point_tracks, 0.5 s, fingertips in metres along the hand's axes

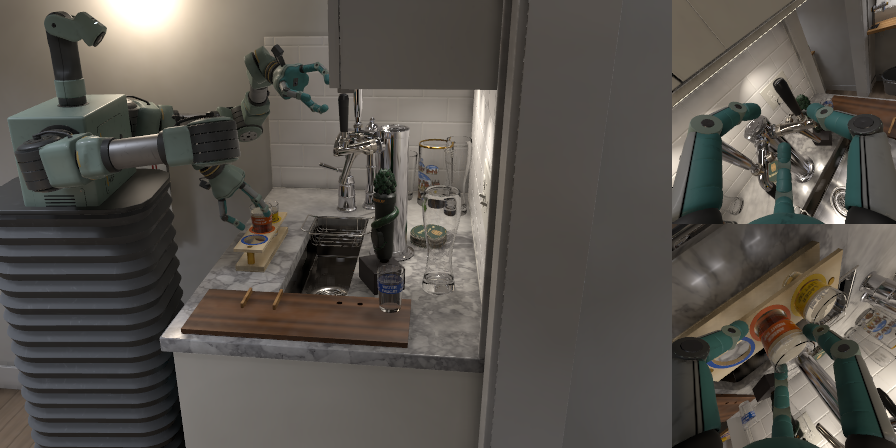R -204 -34 1631, 58 64 51, 70 -70 8, 67, tips 0 -53 147, 32 15 153, -33 14 153. L -41 -306 1520, 65 45 -61, -75 25 -61, 59, tips 0 38 146, 33 -19 146, -32 -18 147. Base. Camera 678, -2 -93 -37
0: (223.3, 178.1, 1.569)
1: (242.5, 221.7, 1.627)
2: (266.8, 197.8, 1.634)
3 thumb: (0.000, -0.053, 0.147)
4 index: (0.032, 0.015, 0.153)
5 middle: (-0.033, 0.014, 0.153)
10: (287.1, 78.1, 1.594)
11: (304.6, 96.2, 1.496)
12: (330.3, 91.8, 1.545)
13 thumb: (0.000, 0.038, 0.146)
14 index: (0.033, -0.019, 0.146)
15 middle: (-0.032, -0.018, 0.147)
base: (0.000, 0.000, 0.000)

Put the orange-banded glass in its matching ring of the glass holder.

0: (224.0, 186.2, 1.576)
1: (245.2, 227.3, 1.635)
2: (265.3, 207.4, 1.641)
4 index: (0.019, 0.013, 0.150)
5 middle: (-0.020, 0.012, 0.151)
10: (286.9, 78.0, 1.594)
11: (304.4, 96.2, 1.496)
12: (330.3, 91.7, 1.545)
15 middle: (-0.032, -0.018, 0.146)
